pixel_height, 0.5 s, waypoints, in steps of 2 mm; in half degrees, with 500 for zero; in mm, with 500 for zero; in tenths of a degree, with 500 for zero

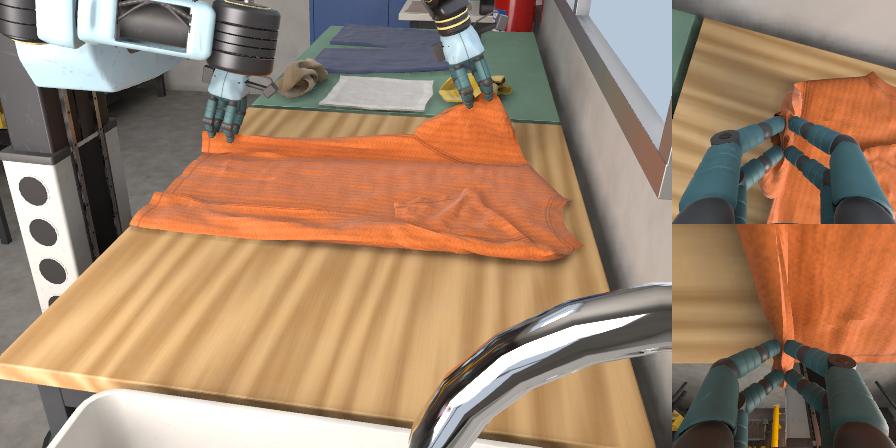R -224 447 1218, -23 97 5, -20 0 -98, 1, tips 19 -10 129, 19 7 128, -19 8 128, -19 -8 129. L 258 369 1187, 38 93 3, 7 0 -100, 0, tips 18 10 129, 19 -6 127, -19 -8 128, -19 8 128. Base. Camera 1335, 0 47 88, 100 1 0

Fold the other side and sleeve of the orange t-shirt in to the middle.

R217133447500500501499t500508497i500488495m500488494r500513494 L477097494499530495500t500479488i500527481m500530480r500471480 B500500500
